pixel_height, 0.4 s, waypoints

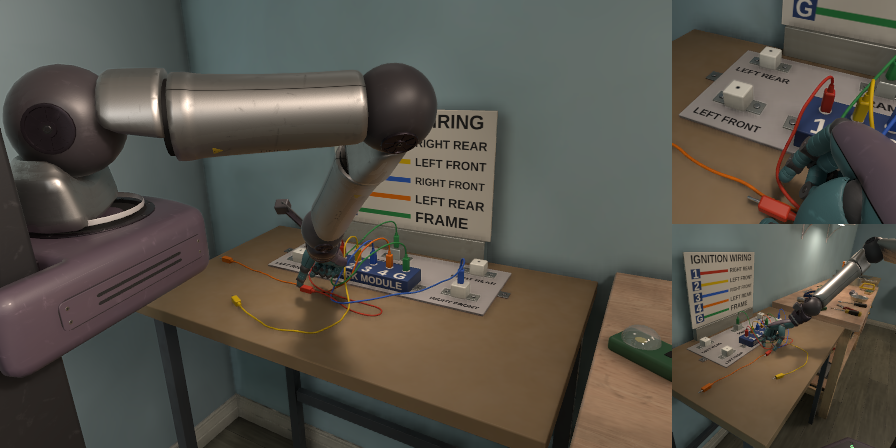R -87 463 988, -46 85 27, 50 0 87, 20, tips 15 24 124, 15 74 126, 6 43 74, -10 40 66, -22 39 60. Base. Camera 503, -2 33 94, 100 5 0

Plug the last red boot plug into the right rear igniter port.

R306276038500500500498t500500500i500496499m500500500r500500500l500500500
